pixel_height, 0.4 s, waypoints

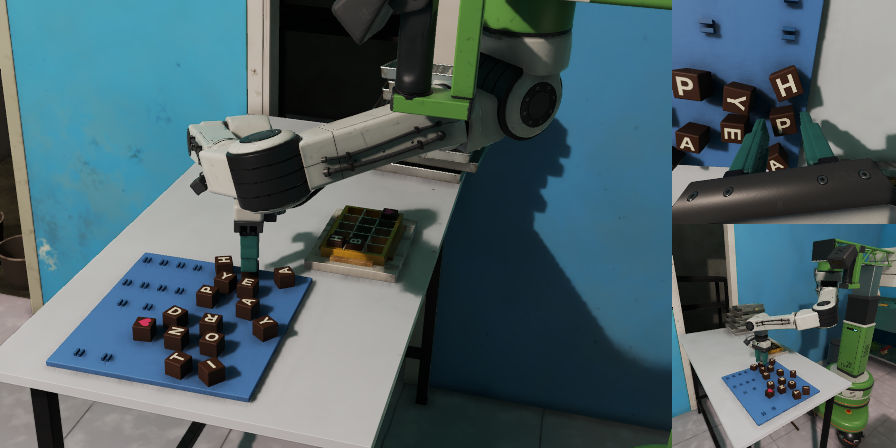R -121 763 1388, 0 100 0, -3 0 100, 40. Base. Camera 811, 2 45 90, 100 -4 0

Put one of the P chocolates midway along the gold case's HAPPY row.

R249260041500501500487 B500500500
